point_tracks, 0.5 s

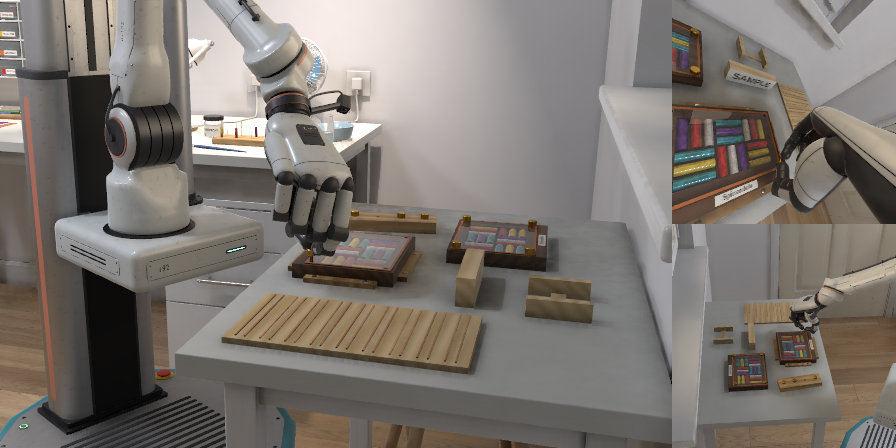R -37 42 1123, -15 96 22, 50 27 -83, 0, tips 24 50 154, 26 79 156, 9 63 94, -14 59 83, -30 58 76. Base. Camera 377, 1 -96 -27
0: (321.2, 169.3, 1.097)
1: (305.6, 250.8, 1.131)
2: (312.3, 255.0, 1.115)
3: (0.024, 0.050, 0.154)
4: (0.026, 0.079, 0.156)
5: (0.009, 0.063, 0.094)
6: (-0.014, 0.059, 0.083)
7: (-0.030, 0.058, 0.076)
base: (0.000, 0.000, 0.000)

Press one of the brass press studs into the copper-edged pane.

0: (321.0, 179.5, 1.100)
1: (305.5, 260.5, 1.135)
2: (312.2, 264.8, 1.119)
3: (0.026, 0.058, 0.151)
4: (0.027, 0.073, 0.153)
5: (0.009, 0.064, 0.090)
6: (-0.015, 0.060, 0.080)
7: (-0.030, 0.059, 0.073)
